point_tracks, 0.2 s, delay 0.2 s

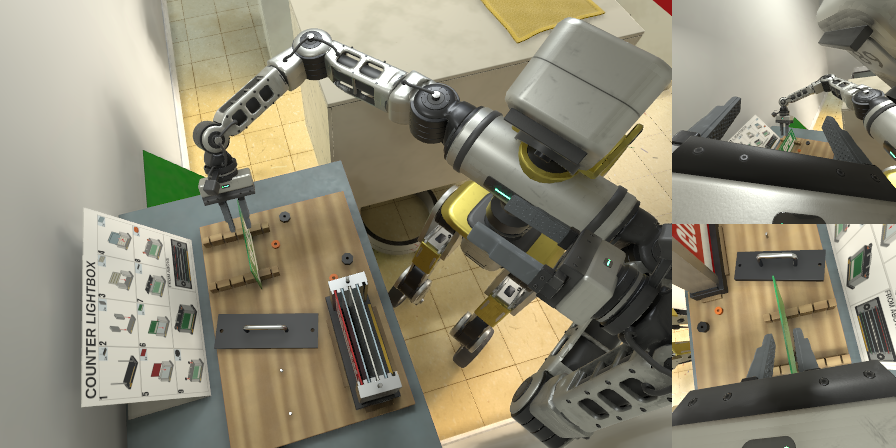R -221 1 946, 17 86 48, -96 25 -10, 26. L 186 -4 463, -72 -58 39, 62 -28 73, 110. Base. Camera 1845, -3 -46 -89
0: (223.2, 175.6, 0.889)
1: (248.7, 220.8, 0.949)
2: (229.1, 225.8, 0.944)
10: (604.0, 287.1, 0.417)
11: (517.6, 204.8, 0.511)
12: (479.2, 236.9, 0.416)
base: (0.000, 0.000, 0.000)

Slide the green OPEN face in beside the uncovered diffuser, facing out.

0: (225.1, 180.0, 0.898)
1: (250.1, 224.5, 0.958)
2: (230.8, 229.4, 0.953)
